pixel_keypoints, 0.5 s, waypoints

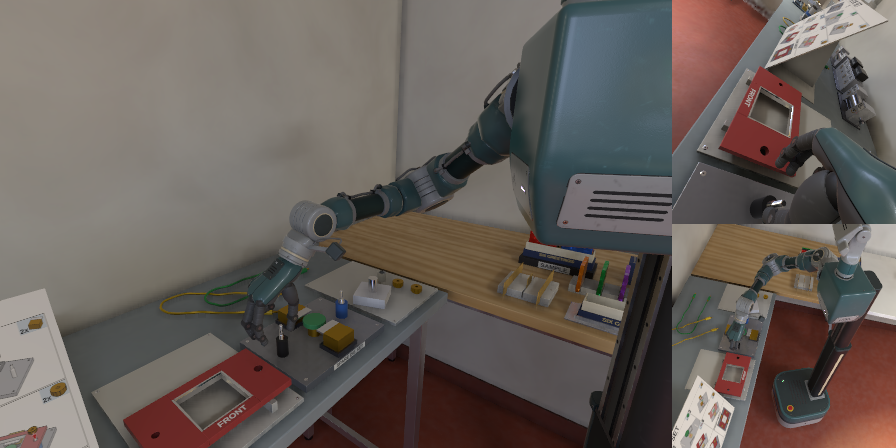R -115 203 694, 3 95 32, -80 21 -55, 44, tips 15 16 125, 24 76 126, 6 76 125, -10 41 60, -22 40 54. Base. Camera 477, -1 -95 -31

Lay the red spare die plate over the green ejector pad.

R399608381437667434385725366t500477500i499524500m501524500r500499506l501499505 B500500500
